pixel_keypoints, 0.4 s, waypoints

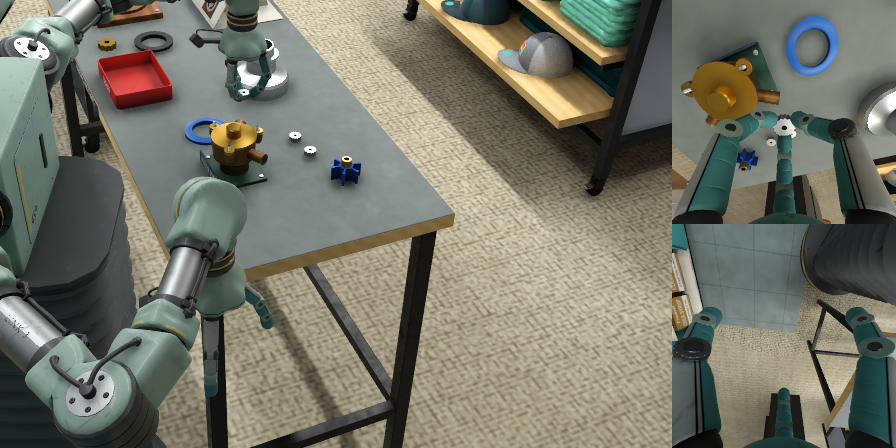R -169 164 1305, -5 76 64, -3 -64 76, 142, tips 0 -82 147, 71 41 147, -71 41 147. L -189 -271 1903, -5 77 64, -57 -55 61, 19, tips 0 18 146, 14 -9 146, -17 -9 146. Base. Camera 1162, 5 -76 -64

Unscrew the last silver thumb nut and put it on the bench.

R377580500 L434224535436296532432304536t500489495i487509493m513507493 B500500500
